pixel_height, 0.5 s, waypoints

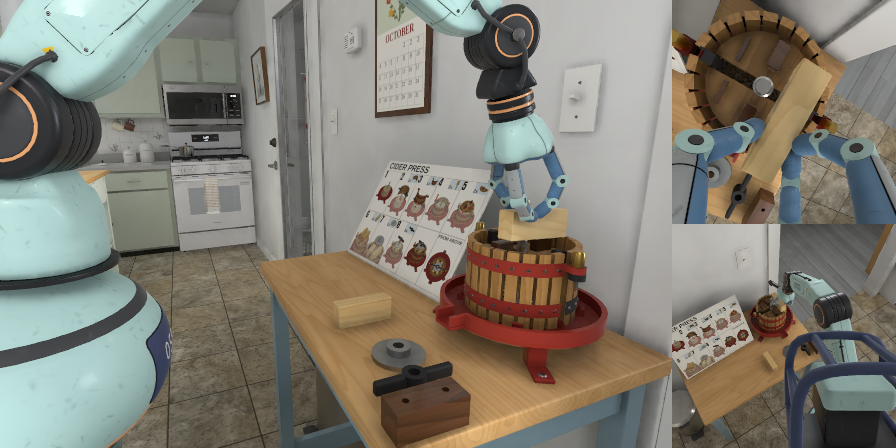R 289 124 590, 29 95 12, 37 0 -93, 22, tips 0 -28 146, 7 12 141, -7 12 141. Base. Camera 351, 0 22 97, 100 2 0

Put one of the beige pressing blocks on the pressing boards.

R531211226500500499485t500523491i492486493m508486493 B500500500
